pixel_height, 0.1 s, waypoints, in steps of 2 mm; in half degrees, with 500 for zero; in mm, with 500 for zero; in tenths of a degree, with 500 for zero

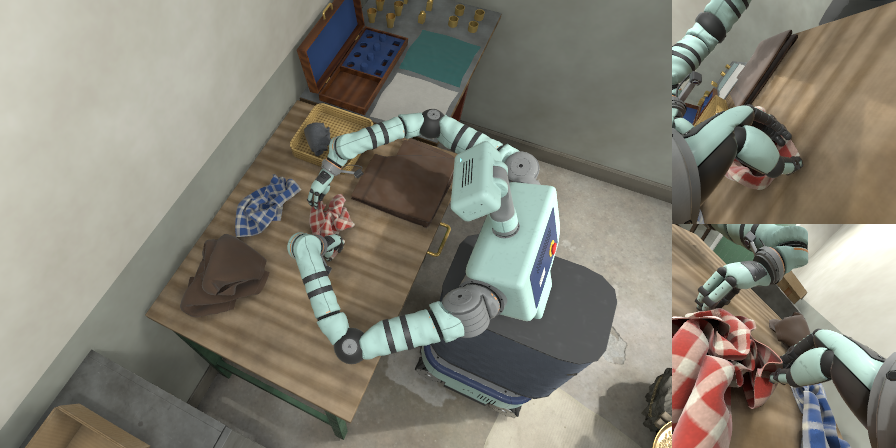R -130 1289 820, -25 93 -28, -62 -38 -69, 0, tips 13 32 106, 18 44 106, 3 41 107. L -75 1334 668, 0 100 0, -63 0 -78, 27, tips 13 -20 104, 18 -59 105, 4 -59 105. Base. Camera 2148, -4 86 50, 100 5 0

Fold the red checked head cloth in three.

R315204429500500500501t505538479i497476487m502486491 L334252406500500500499t500500500i500500500m500500500 B500499500
